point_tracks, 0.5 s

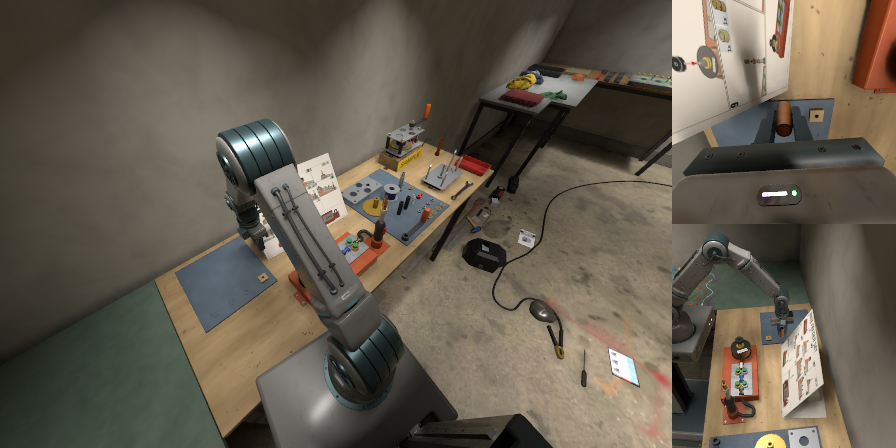R -283 76 829, 0 68 73, 72 51 -47, 22. Base. Camera 765, 0 -68 -73
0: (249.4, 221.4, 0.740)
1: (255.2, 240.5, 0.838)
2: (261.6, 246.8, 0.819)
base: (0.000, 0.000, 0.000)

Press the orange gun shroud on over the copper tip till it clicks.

0: (277.7, 203.2, 0.706)
1: (280.4, 227.4, 0.797)
2: (287.5, 229.8, 0.789)
